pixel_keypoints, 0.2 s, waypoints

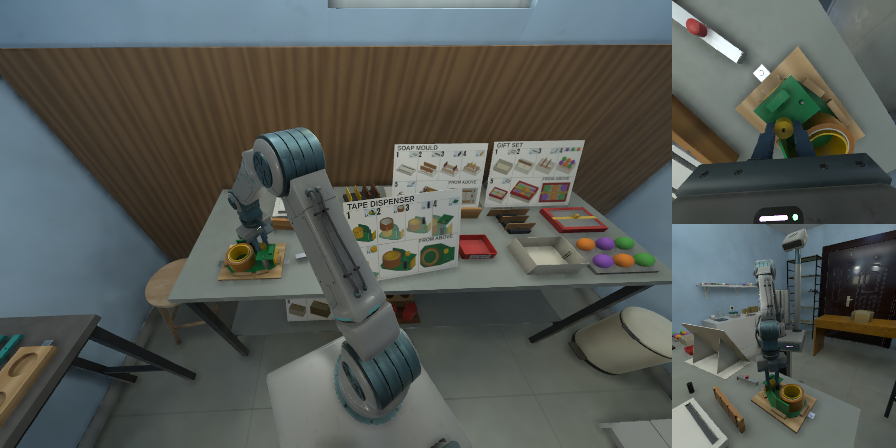R -274 77 824, -1 69 72, -57 59 -57, 25. Base. Head -25 46. Camera 732, 0 -70 -72

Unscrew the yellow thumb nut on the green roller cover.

R417496500427527493424532507 B500500500 E499500
